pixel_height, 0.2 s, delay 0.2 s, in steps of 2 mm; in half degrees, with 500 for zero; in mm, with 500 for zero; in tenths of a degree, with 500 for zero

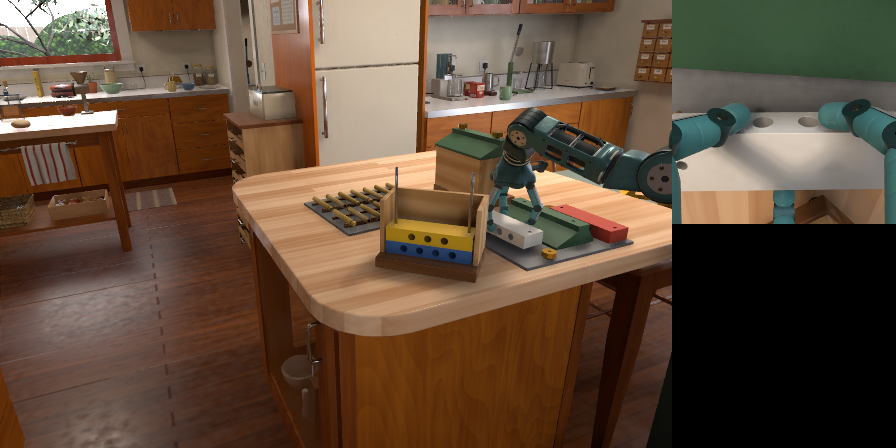R 390 421 1049, 0 100 0, -6 0 -100, 65, tips 0 -37 151, 32 19 151, -42 24 152. Base. Camera 1377, -1 37 93, 100 3 0

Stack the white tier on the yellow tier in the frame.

R506206497500497500485t500507498i491498498m518490497 B500500500
